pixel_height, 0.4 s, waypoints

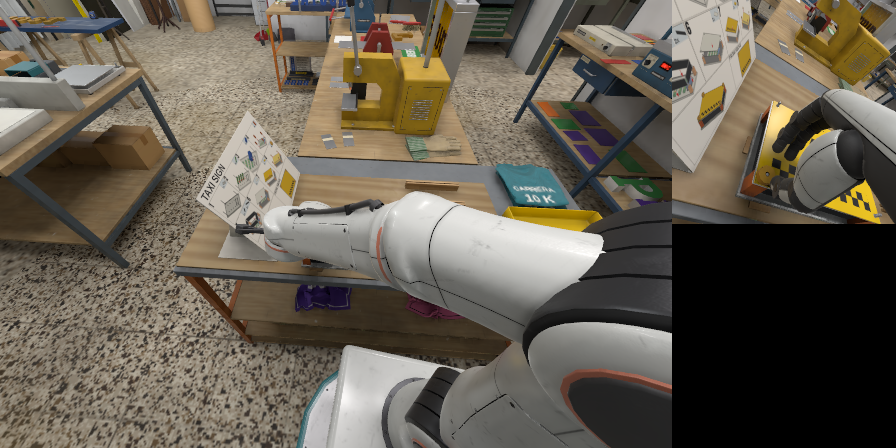R -73 603 427, -2 100 8, 25 -7 97, 31, tips 15 41 176, 33 94 178, 9 94 178, -14 57 94, -30 55 84. Base. Head 11 51. Camera 709, 0 78 63, 100 0 0

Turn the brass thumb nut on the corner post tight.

R304246097496501492506t508495502i500500500m500500500r500500500l500499499 B500500501
